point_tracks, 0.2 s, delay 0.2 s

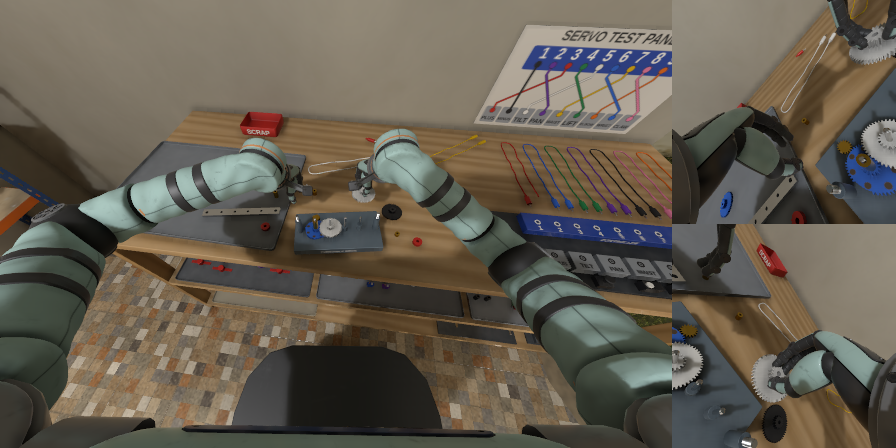R 73 -90 585, 0 57 82, -23 -80 56, 11, tips 13 27 105, 21 51 105, 5 52 105. L -105 -77 581, 0 56 83, -11 82 -56, 26, tips 13 -20 104, 20 -58 106, 5 -59 106. Base. Head 1 48. Camera 553, 0 -57 -82
0: (368.2, 150.0, 0.487)
1: (364.6, 192.9, 0.576)
2: (361.1, 184.4, 0.594)
3: (0.013, 0.027, 0.105)
4: (0.021, 0.051, 0.105)
5: (0.005, 0.052, 0.105)
10: (285.8, 155.6, 0.481)
11: (292.4, 199.9, 0.568)
12: (296.2, 186.7, 0.593)
13: (0.013, -0.020, 0.104)
14: (0.020, -0.058, 0.106)
15: (0.005, -0.059, 0.106)
base: (0.000, 0.000, 0.000)
head: (0.013, 0.837)

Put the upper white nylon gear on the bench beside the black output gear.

0: (385.0, 150.7, 0.567)
1: (379.3, 186.5, 0.661)
2: (375.9, 182.0, 0.671)
3: (0.015, 0.040, 0.101)
4: (0.019, 0.045, 0.103)
5: (0.005, 0.047, 0.103)
10: (307.6, 172.3, 0.454)
11: (312.2, 216.5, 0.539)
12: (312.5, 201.7, 0.566)
